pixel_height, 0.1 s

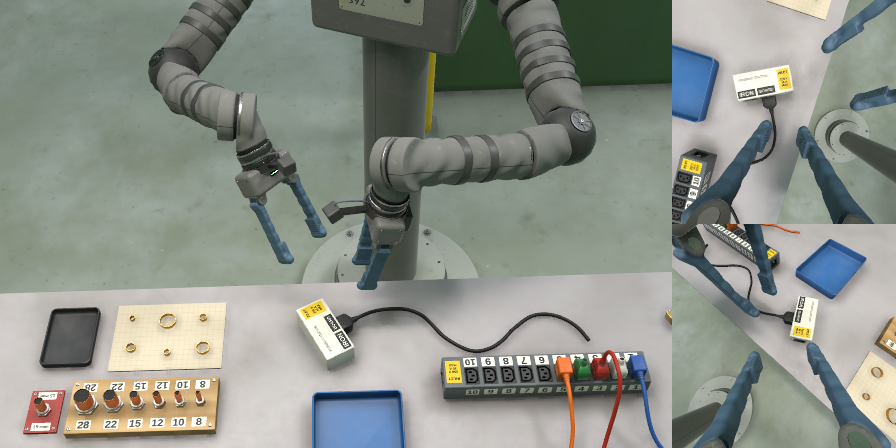R -102 1185 970, 39 81 -45, -65 -11 -76, 71. L 10 1194 913, -22 97 -6, -15 3 99, 40. Camera 1310, -3 76 65, 100 3 0

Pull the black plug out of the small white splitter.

R302273087501531490500 L352295080501470503500
